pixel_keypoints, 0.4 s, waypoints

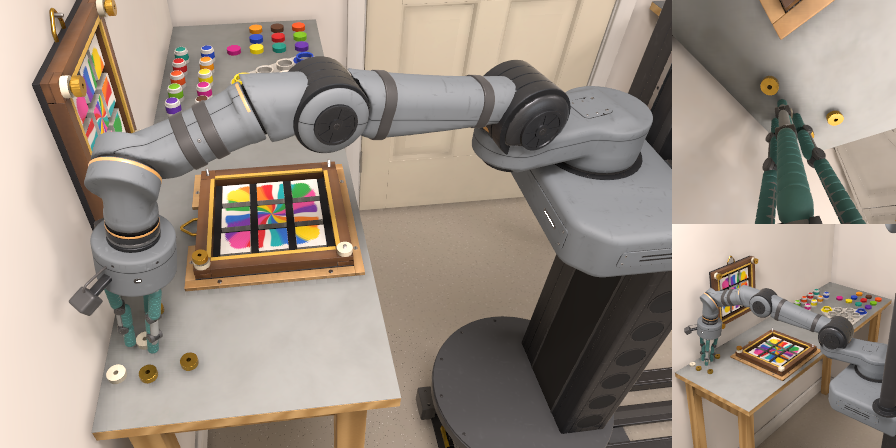R -279 163 820, -15 75 64, 94 -9 32, 25. Camera 700, 0 -72 -69

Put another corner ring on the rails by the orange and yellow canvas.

R326573510329658519357648512
